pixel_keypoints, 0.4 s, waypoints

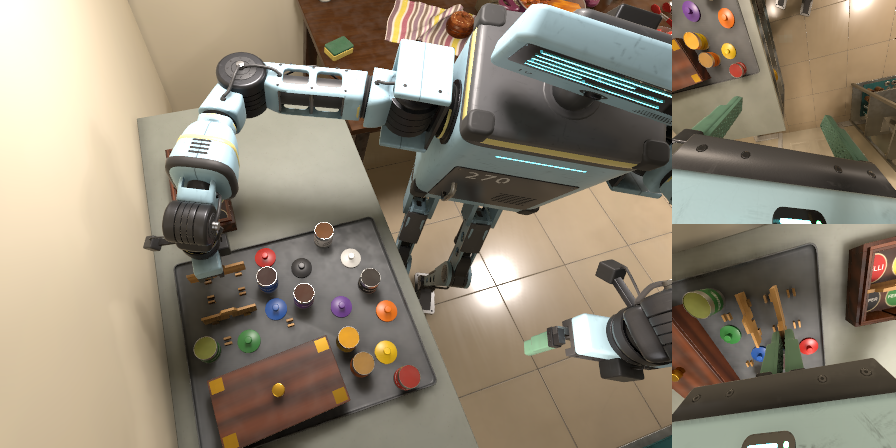R -256 90 838, -9 44 89, -30 -87 40, 5. L 352 195 594, -8 45 89, 99 17 1, 110. Base. Camera 946, 8 -45 -89

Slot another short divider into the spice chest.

R349422572364471565363461561 L791668500774702500690680500 B500500500
